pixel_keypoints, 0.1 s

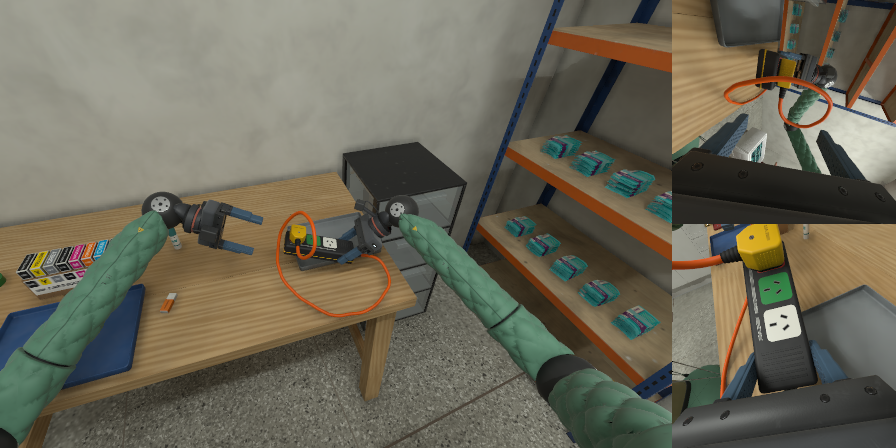R 15 77 898, -77 53 36, -8 -64 77, 66. L -205 29 764, 93 29 23, 37 -73 -57, 96. Camera 740, 0 -77 -64

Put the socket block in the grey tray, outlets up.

R536486540508533551505508540 L352492467409487466400538469
